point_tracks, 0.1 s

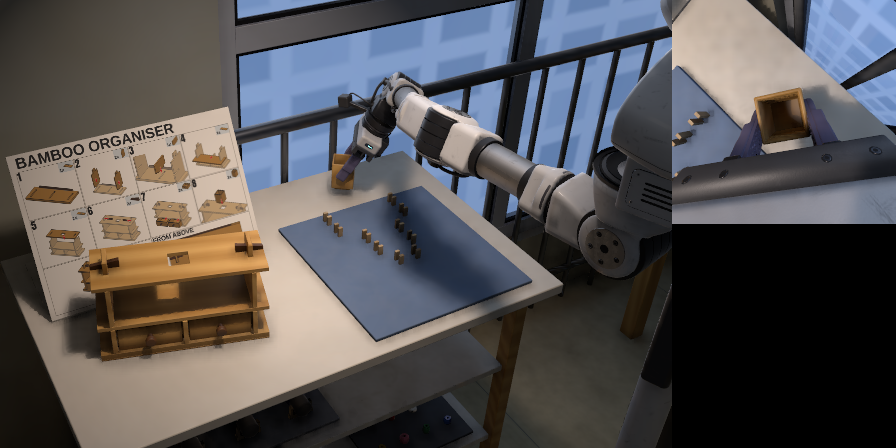R 17 -122 1940, -53 67 53, 8 -58 81, 47. Base. Camera 1081, 3 -82 -58
0: (372.8, 127.3, 1.877)
1: (341.4, 175.3, 1.913)
2: (343.7, 159.0, 1.968)
base: (0.000, 0.000, 0.000)

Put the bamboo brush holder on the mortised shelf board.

0: (366.6, 120.8, 1.839)
1: (335.0, 168.9, 1.879)
2: (337.1, 154.9, 1.925)
